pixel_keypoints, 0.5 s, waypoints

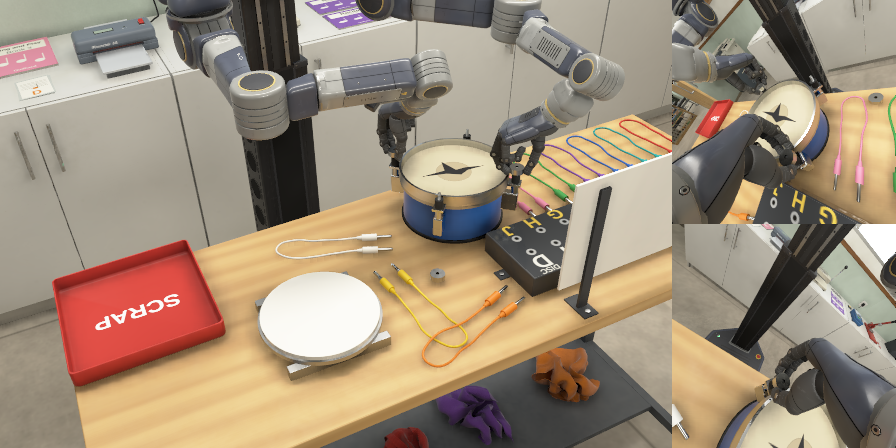R 119 -150 1404, 6 80 60, -40 -53 75, 20, tips 16 29 124, 24 63 125, 7 66 126, -10 43 56, -22 42 51. L 348 -110 1328, 6 79 60, 92 19 -34, 21, tips 15 -28 125, 24 -63 126, 6 -64 127, -10 -40 66, -21 -39 59. Base. Camera 866, -6 -80 -60

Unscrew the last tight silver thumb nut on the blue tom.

R557308502552397500564379503t500494500i499507500m500505500r500499504l500499504 L685330502684409511674415493t502484494i498506497m500507496r500500495l501500497 B500500500
